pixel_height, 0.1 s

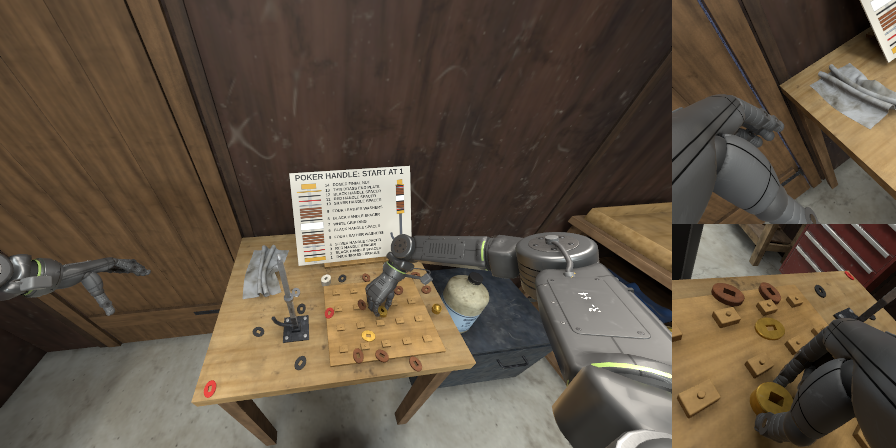R 128 600 348, 5 99 -13, -85 -2 -53, 15, tips 12 15 104, 13 49 105, 5 37 60, -8 34 53, -18 33 48. L -458 421 296, 34 94 -2, -5 0 -100, 81, tips 13 10 103, 18 -89 104, 3 -90 105, -11 -90 102, -24 -88 86. Base. Camera 623, 0 62 78, 100 0 0

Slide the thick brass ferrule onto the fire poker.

R379309034499502500485t501516497i502489496m500500497r500500498l500500499 L127288201 B500500500
